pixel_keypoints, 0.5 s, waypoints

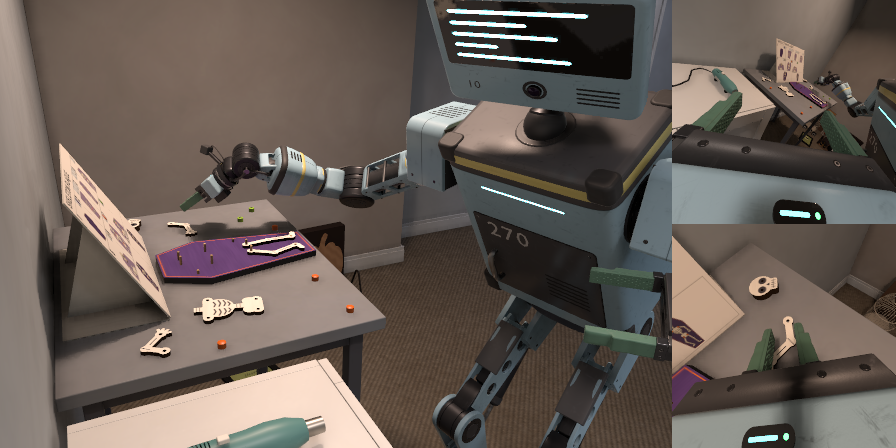R -393 -54 1478, -79 51 33, 14 -38 91, 28. L 329 100 701, -91 -11 41, 41 -51 76, 110. Base. Camera 598, 2 -92 -39

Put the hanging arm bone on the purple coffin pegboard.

R382438506346477508353468507 L863643500 B500500500
